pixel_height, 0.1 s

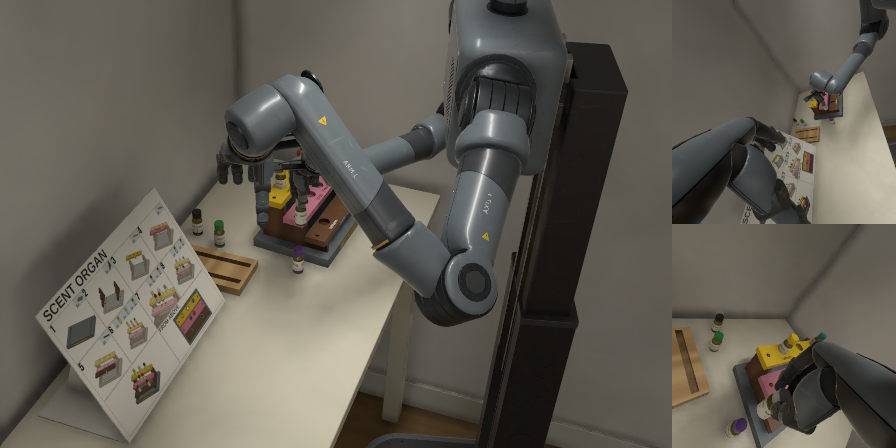R -31 1119 1607, -1 100 -1, -23 0 97, 13, tips 17 32 123, 25 62 125, 6 61 124, -13 42 58. L -95 787 1133, -1 100 1, 30 1 -96, 96, tips 17 13 122, 29 -106 123, 6 -107 125, -18 -107 121. Base. Camera 1308, 2 59 81, 100 -4 0

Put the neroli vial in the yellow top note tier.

R310178208500504499487t502515495i499493498m500492497r500501499 L252195521500500500500 B500500500
